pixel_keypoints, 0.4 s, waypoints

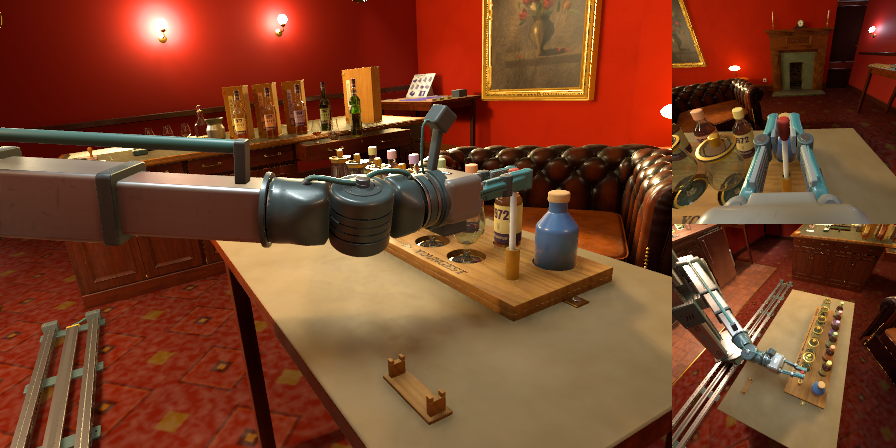R 231 -59 571, 90 -22 39, 44 24 -87, 13. Base. Camera 309, -9 -95 -31

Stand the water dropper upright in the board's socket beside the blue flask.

R601488515668457504680462524 B500500500
